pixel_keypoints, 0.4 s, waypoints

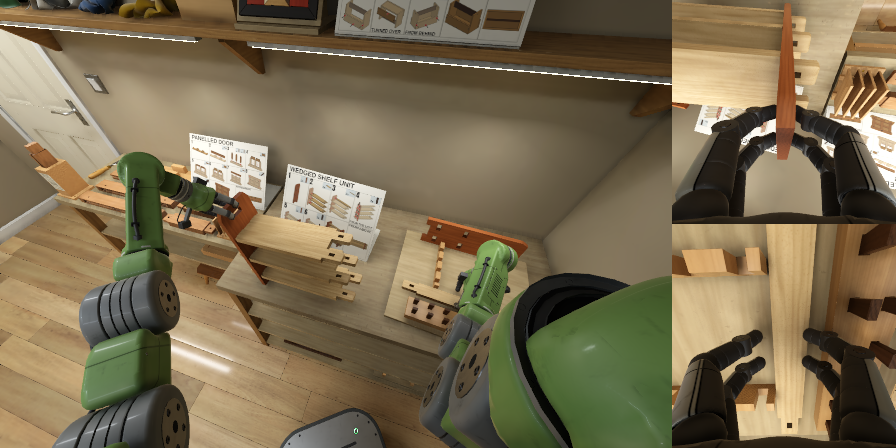R 443 259 881, 1 67 74, -37 69 -62, 44, tips 18 -31 146, 18 29 147, -18 30 147, -18 -31 147. L -326 -40 769, 37 27 89, -91 -11 41, 9, tips 18 13 145, 18 -12 145, -18 -13 146, -18 13 146. Base. Head -18 48. Camera 1654, 0 -67 -74

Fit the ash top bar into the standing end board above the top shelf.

R638584496626596500624624493t500500500i500502500m500502499r500500500 L362464521392485515397486520t501474485i500537476m500538475r500462476 B500500500
